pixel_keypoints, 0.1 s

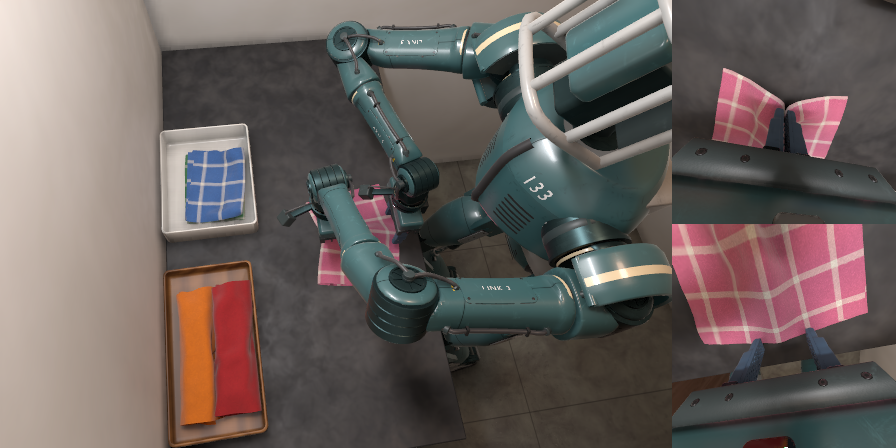R 127 2 1137, -11 42 90, -16 -90 40, 59. L -17 15 1102, -1 41 91, -15 -90 40, 4. Camera 1063, 6 -42 -91

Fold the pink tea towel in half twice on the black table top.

R569462500 L491471498490502497492514499
